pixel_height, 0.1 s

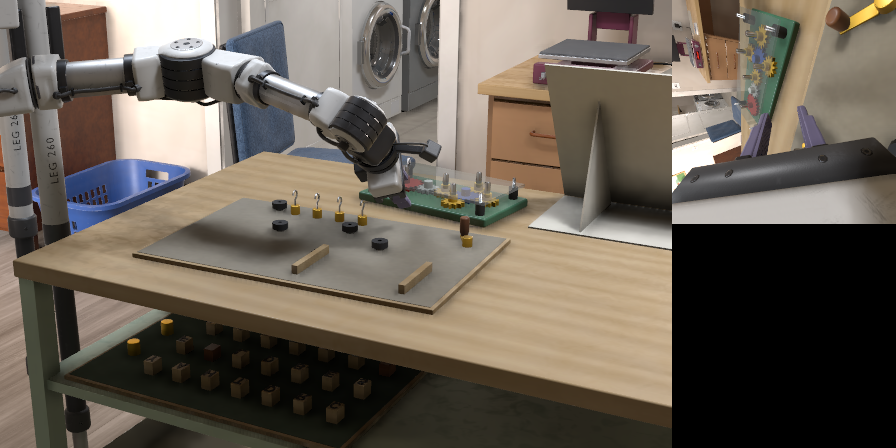R 102 529 1723, 32 65 69, 7 71 -70, 37. Base. Camera 604, 0 32 95, 100 1 0

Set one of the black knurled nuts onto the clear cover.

R395195070471488506500
